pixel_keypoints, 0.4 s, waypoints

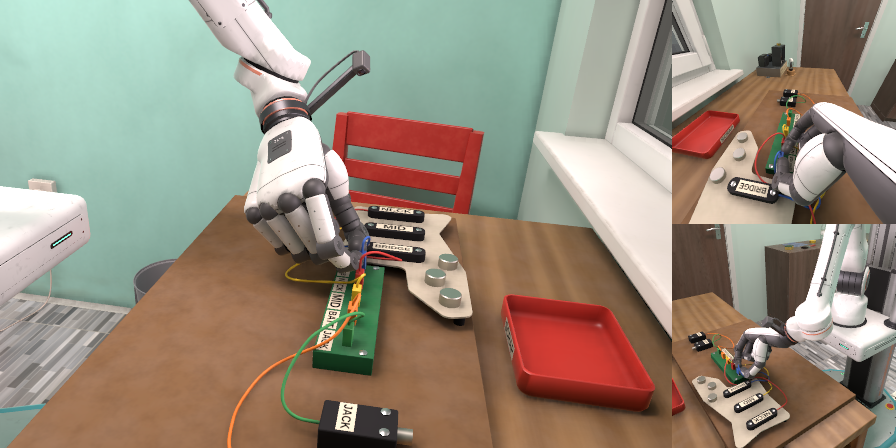R 27 48 646, 49 85 18, -24 34 -91, 0, tips 24 51 154, 26 79 157, 9 64 89, -15 61 79, -31 60 72. Base. Camera 1106, 6 -92 -40

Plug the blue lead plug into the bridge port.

R472436507523561504520573505t503527486i505474483m500500500r500500500l501500500 B500500500
